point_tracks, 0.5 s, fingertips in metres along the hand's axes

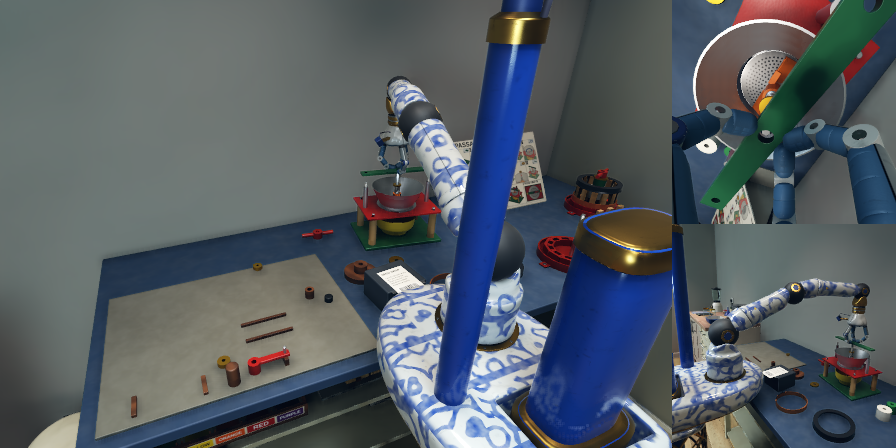R 189 -171 1314, 2 89 46, -29 -43 85, 17, tips 0 -32 133, 4 6 132, -9 6 129. Base. Camera 686, 0 -88 -47
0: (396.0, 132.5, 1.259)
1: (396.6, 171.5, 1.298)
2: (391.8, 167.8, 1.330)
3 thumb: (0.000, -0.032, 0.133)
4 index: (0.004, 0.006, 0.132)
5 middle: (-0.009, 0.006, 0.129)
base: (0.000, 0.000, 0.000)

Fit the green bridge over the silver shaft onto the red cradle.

0: (396.1, 138.0, 1.265)
1: (395.7, 175.8, 1.311)
2: (392.8, 173.5, 1.330)
3 thumb: (0.000, -0.022, 0.129)
4 index: (-0.002, -0.007, 0.123)
5 middle: (-0.003, 0.002, 0.124)
